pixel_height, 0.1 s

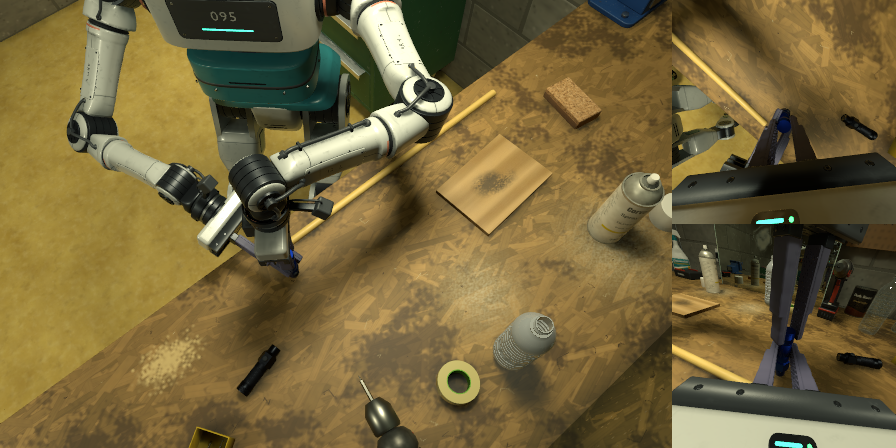R -138 878 343, 80 29 -52, -54 0 -84, 21. L -140 839 344, 0 100 0, 6 0 -100, 24. Camera 934, -6 90 43, 100 6 0

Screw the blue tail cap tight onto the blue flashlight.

R290263057500500500479 L286255095500552500476
